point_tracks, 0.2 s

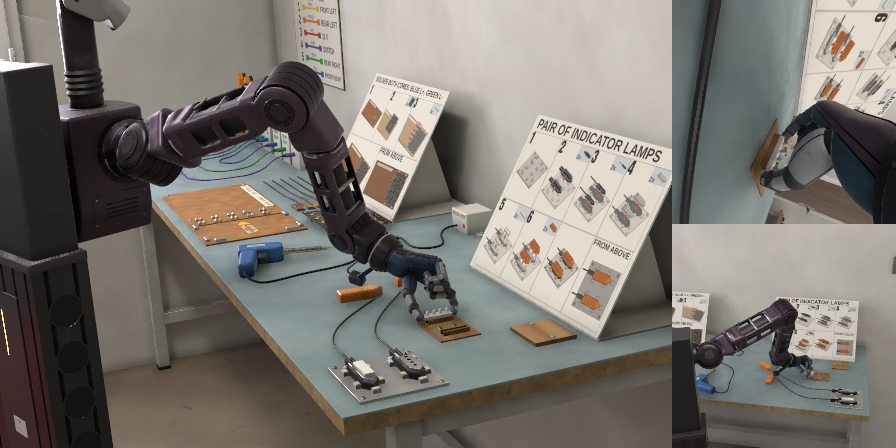R 162 139 1708, 27 77 -58, 96 -14 25, 29, tips 13 8 105, 13 64 105, 5 36 58, -8 34 52, -17 33 47. Base. Camera 615, -7 -96 -26
0: (413.7, 251.2, 1.778)
1: (422.4, 312.8, 1.702)
2: (451.4, 307.7, 1.714)
3: (0.013, 0.008, 0.105)
4: (0.013, 0.064, 0.105)
5: (0.005, 0.036, 0.058)
6: (-0.008, 0.034, 0.052)
7: (-0.017, 0.033, 0.047)
base: (0.000, 0.000, 0.000)

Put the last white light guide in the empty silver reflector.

0: (413.7, 251.2, 1.778)
1: (426.8, 312.0, 1.704)
2: (447.0, 308.5, 1.712)
3: (0.014, 0.022, 0.104)
4: (0.014, 0.051, 0.103)
5: (0.005, 0.036, 0.056)
6: (-0.008, 0.034, 0.050)
7: (-0.017, 0.033, 0.045)
